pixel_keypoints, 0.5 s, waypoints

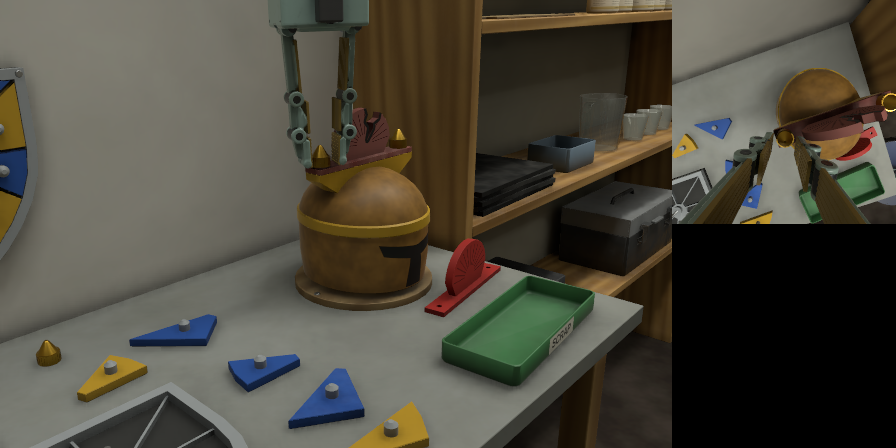R -20 -108 902, 2 95 32, 95 -12 29, 37. Camera 420, -3 -95 -32

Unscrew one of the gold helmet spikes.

R476255500463382521496386480
